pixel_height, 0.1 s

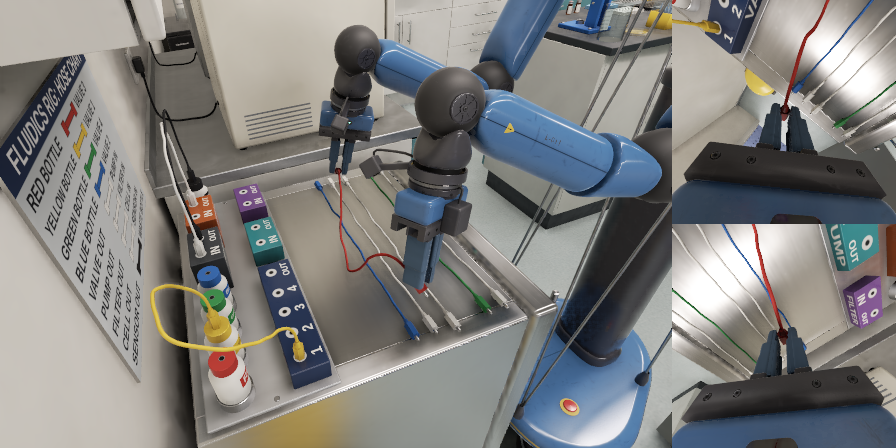R -21 396 696, -20 98 6, -98 -20 0, 13. L 86 389 378, -13 97 -23, 67 25 70, 13. Base. Camera 517, -4 62 79, 100 7 0

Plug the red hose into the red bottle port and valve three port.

R331167143485508503487 L400270151509490514487 B500500500
